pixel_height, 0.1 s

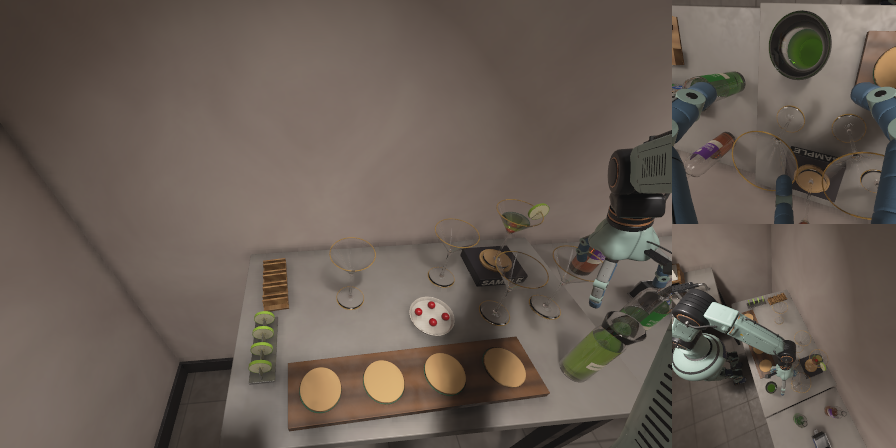R 555 492 389, 30 95 -9, -89 31 34, 125, tips 0 -71 147, 61 35 146, -61 35 147. Base. Camera 751, 0 66 75, 100 0 0

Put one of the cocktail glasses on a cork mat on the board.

R603264252506504516500t500500500i500500500m499500500
